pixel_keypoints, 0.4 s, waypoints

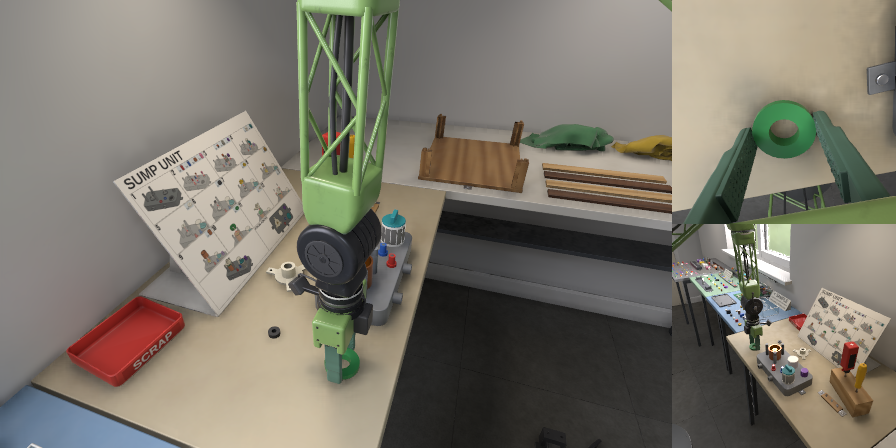R 9 225 644, 2 85 53, 34 -51 79, 57. Camera 546, -2 -85 -53

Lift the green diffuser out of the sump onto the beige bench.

R504624500495738491513672508
